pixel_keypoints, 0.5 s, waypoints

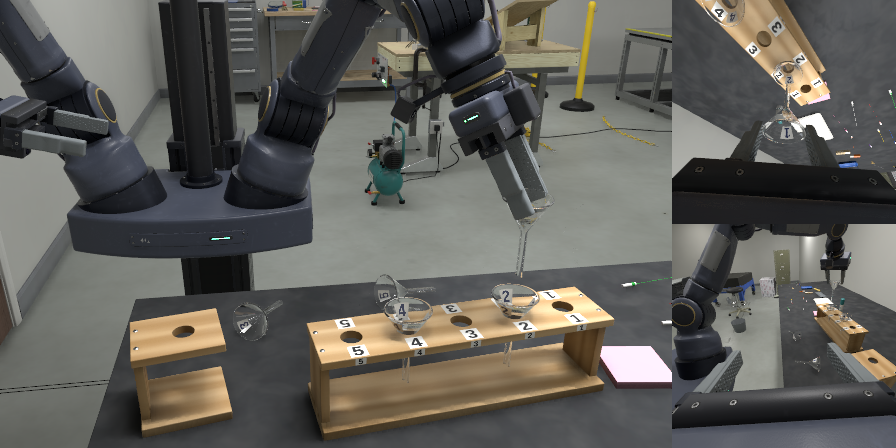R -341 -121 842, 97 17 18, 10 37 -92, 110. L 209 -29 664, 44 89 11, 50 -35 80, 53. Camera 485, -1 -92 -40

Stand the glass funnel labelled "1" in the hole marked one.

R161342500265352500240386500 L697331533745463528733492537
